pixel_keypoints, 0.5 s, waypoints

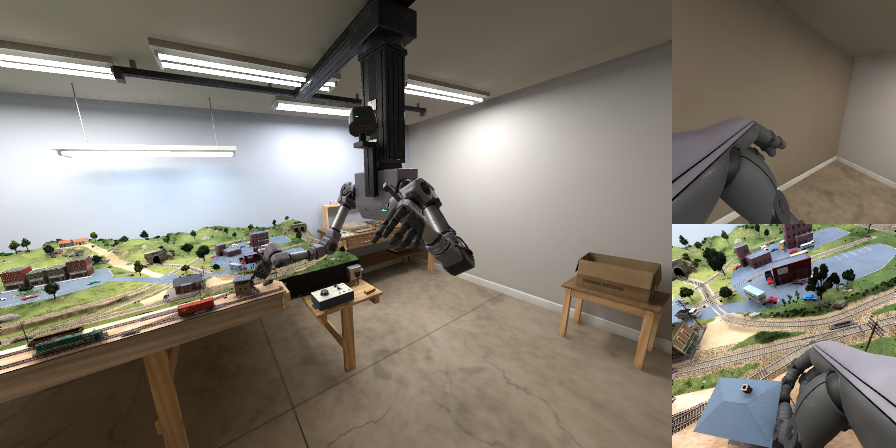R -456 301 1214, -58 79 -20, -11 17 98, 0, tips 15 38 108, 21 53 110, 5 44 71, -11 40 63, -27 38 57. L 109 33 528, -65 74 -16, -11 12 99, 96, tips 15 12 123, 26 -105 124, 5 -106 125, -16 -106 122, -40 -102 103. Base. Camera 566, -6 -98 -19

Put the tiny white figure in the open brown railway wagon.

R430554495415582495416582495t500502499i500499499m500500500r500500500l500500501 L575465500 B500500500
